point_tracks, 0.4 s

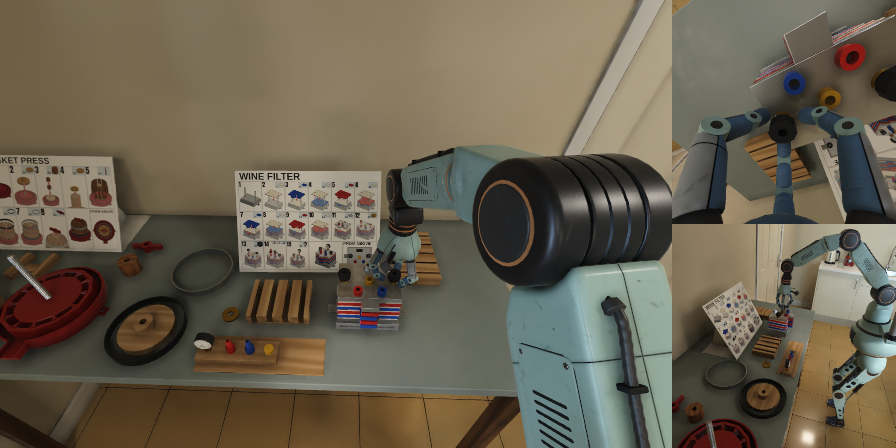R 139 123 752, 0 77 64, -54 -54 65, 37, tips 0 -27 146, 23 14 147, -23 13 147. Base. Head 1 40. Camera 1567, 0 -77 -64
0: (399.2, 237.2, 0.676)
1: (400.7, 281.9, 0.734)
2: (385.0, 266.7, 0.771)
3: (0.000, -0.027, 0.146)
4: (0.023, 0.014, 0.147)
5: (-0.023, 0.013, 0.147)
base: (0.000, 0.000, 0.000)
head: (0.025, 0.691)

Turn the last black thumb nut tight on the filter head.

0: (399.1, 237.1, 0.676)
1: (404.7, 275.0, 0.750)
2: (380.7, 273.2, 0.754)
3: (0.000, -0.026, 0.146)
5: (-0.022, 0.013, 0.147)
head: (0.024, 0.691)
